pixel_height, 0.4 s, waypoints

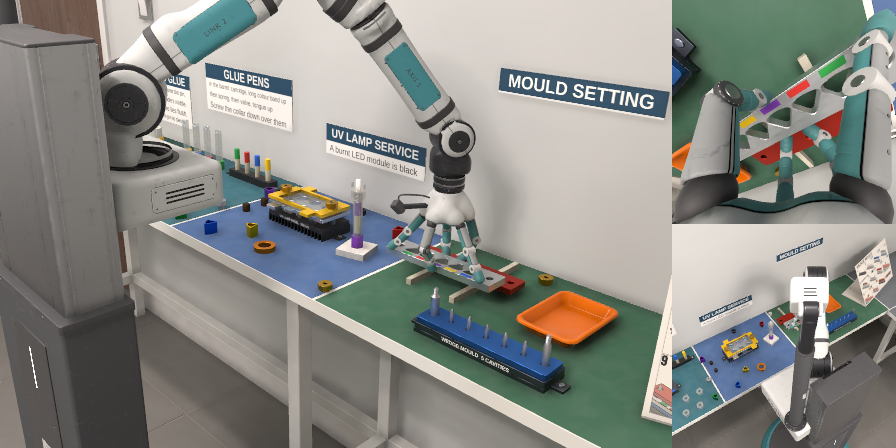R 219 571 1236, 1 100 0, 72 0 69, 53, tips 0 -36 146, 107 -35 135, 17 29 146, -17 29 145, -109 -36 133. Base. Camera 633, 0 37 93, 100 -1 0

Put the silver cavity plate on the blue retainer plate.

R453246112500500500485t500533482i504499496m493473488r507473488l499500499 B500500500
